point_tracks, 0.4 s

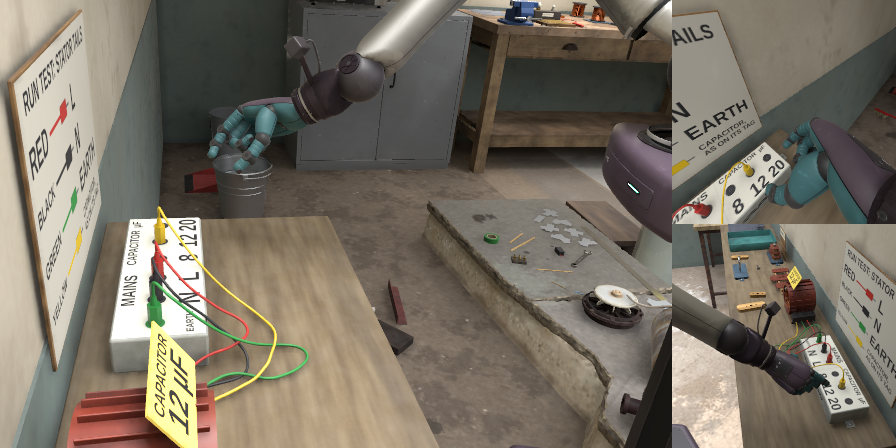R -168 -103 960, -58 80 -13, -66 -37 65, 38, tips 15 10 124, 15 83 126, 6 43 74, -10 40 66, -21 39 59. Camera 509, 7 -90 -44
0: (272.4, 96.3, 0.976)
1: (236.8, 162.1, 0.941)
2: (216.3, 150.8, 0.979)
3: (0.015, 0.010, 0.124)
4: (0.015, 0.083, 0.126)
5: (0.006, 0.043, 0.074)
6: (-0.010, 0.040, 0.066)
7: (-0.021, 0.039, 0.059)

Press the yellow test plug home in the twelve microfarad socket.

0: (277.4, 86.9, 0.978)
1: (244.2, 152.9, 0.942)
2: (222.1, 142.2, 0.978)
3: (0.015, 0.011, 0.124)
6: (-0.010, 0.040, 0.065)
